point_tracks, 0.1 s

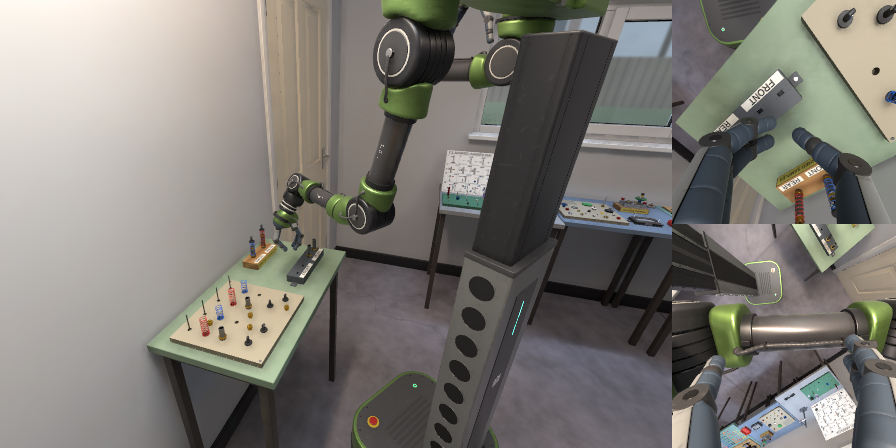R 402 -566 958, -2 90 43, -63 -34 70, 126, tips 0 -75 146, 12 74 147, -12 74 147. L -172 83 1162, 6 88 47, -89 25 -37, 18, tips 0 18 145, 12 -17 146, -12 -17 146. Base. Camera 1537, 2 -90 -43
0: (474.0, -9.3, 0.907)
1: (489.0, 36.8, 0.907)
2: (445.1, 40.0, 1.010)
3: (0.000, -0.075, 0.146)
4: (0.012, 0.074, 0.147)
5: (-0.012, 0.074, 0.147)
10: (284.4, 216.7, 1.106)
11: (283.8, 246.8, 1.155)
12: (293.4, 244.0, 1.169)
13: (0.000, 0.018, 0.145)
14: (0.012, -0.017, 0.146)
15: (-0.012, -0.017, 0.146)
base: (0.000, 0.000, 0.000)

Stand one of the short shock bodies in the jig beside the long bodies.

0: (474.1, -9.3, 0.907)
1: (489.0, 36.8, 0.908)
2: (445.1, 40.0, 1.010)
10: (271.9, 225.0, 1.057)
11: (271.8, 256.2, 1.105)
12: (282.2, 253.1, 1.119)
13: (0.000, 0.019, 0.145)
14: (0.012, -0.018, 0.146)
